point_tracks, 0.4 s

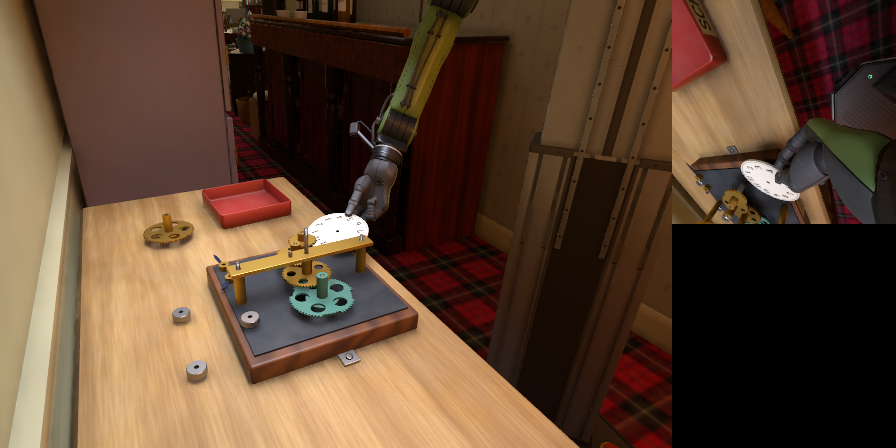R 27 -18 853, -46 50 -74, 2 83 55, 0, tips 15 42 124, 23 53 125, 6 53 125, -10 42 56. Base. Camera 430, 1 -90 -44
0: (374.1, 186.0, 0.941)
1: (349.1, 209.1, 0.847)
2: (349.1, 218.0, 0.858)
3: (0.015, 0.042, 0.124)
4: (0.023, 0.053, 0.125)
5: (0.006, 0.053, 0.125)
6: (-0.010, 0.042, 0.056)
base: (0.000, 0.000, 0.000)

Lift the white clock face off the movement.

0: (377.9, 192.0, 0.938)
1: (350.1, 217.9, 0.850)
2: (350.5, 226.5, 0.862)
3: (0.023, 0.088, 0.091)
4: (0.018, 0.028, 0.111)
5: (0.004, 0.029, 0.109)
6: (-0.010, 0.043, 0.056)
